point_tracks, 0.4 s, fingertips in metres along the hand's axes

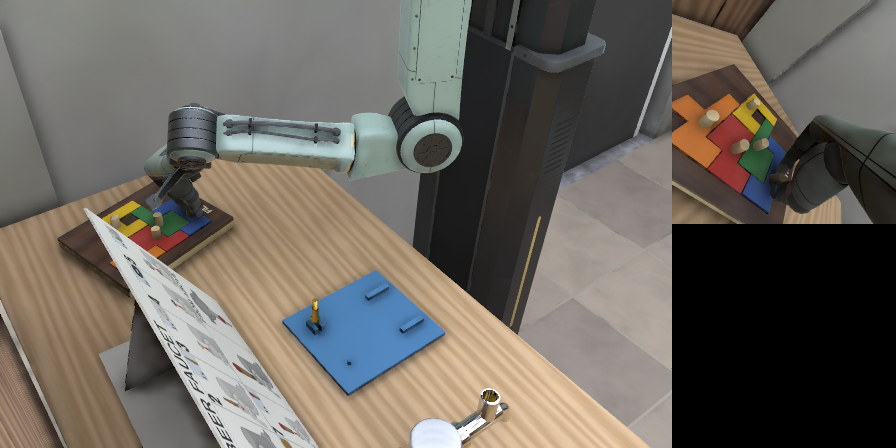R -262 -34 1185, 19 58 79, -73 -45 51, 3, tips 19 39 149, 22 69 150, 8 54 76, -14 51 68. Base. Camera 1554, 1 -76 -65
0: (161.0, 159.5, 1.091)
1: (191.7, 206.7, 1.179)
2: (183.7, 200.9, 1.191)
3 thumb: (0.019, 0.039, 0.149)
4 index: (0.022, 0.069, 0.150)
5 middle: (0.008, 0.054, 0.076)
6 ring: (-0.014, 0.051, 0.068)
base: (0.000, 0.000, 0.000)

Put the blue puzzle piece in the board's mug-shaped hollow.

0: (161.1, 159.8, 1.091)
1: (193.2, 207.9, 1.178)
2: (182.5, 200.3, 1.194)
3 thumb: (0.019, 0.033, 0.149)
4 index: (0.021, 0.076, 0.151)
5 middle: (0.008, 0.054, 0.077)
6 ring: (-0.014, 0.051, 0.069)
